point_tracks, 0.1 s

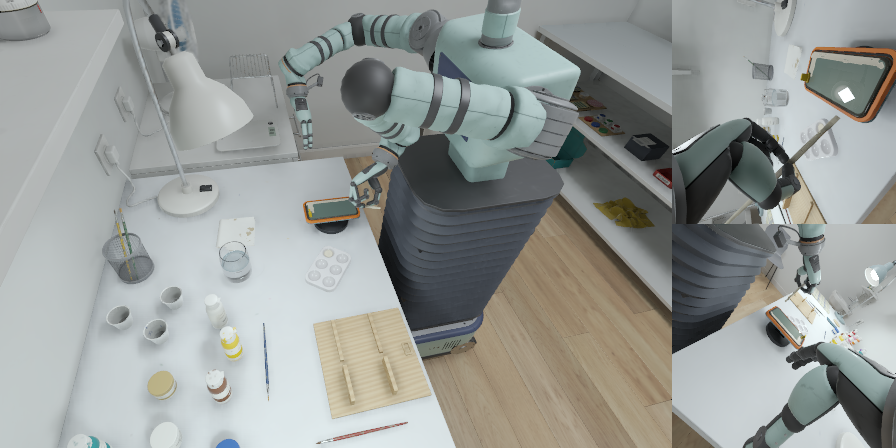R -93 -269 1105, -4 68 73, 22 72 -66, 81, tips 13 -16 101, 18 94 102, 3 95 103. L 73 -37 887, 10 97 21, 98 -14 17, 0, tips 15 -30 90, 16 -45 91, 5 -38 54. Base. Camera 756, 4 -68 -73
0: (303.5, 98.8, 1.017)
1: (302.1, 126.4, 1.138)
2: (307.4, 144.7, 1.071)
3: (0.013, -0.016, 0.101)
4: (0.018, 0.094, 0.102)
5: (0.003, 0.095, 0.103)
10: (360.7, 158.7, 0.862)
11: (368.7, 207.4, 0.889)
12: (360.9, 208.4, 0.886)
13: (0.015, -0.030, 0.090)
14: (0.016, -0.045, 0.091)
15: (0.005, -0.038, 0.054)
base: (0.000, 0.000, 0.000)

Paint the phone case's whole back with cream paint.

0: (303.5, 98.7, 1.016)
1: (302.0, 126.3, 1.137)
2: (307.3, 144.7, 1.071)
4: (0.018, 0.095, 0.102)
10: (360.7, 158.8, 0.863)
11: (368.7, 207.4, 0.889)
12: (360.9, 208.5, 0.886)
13: (0.015, -0.034, 0.088)
14: (0.016, -0.042, 0.090)
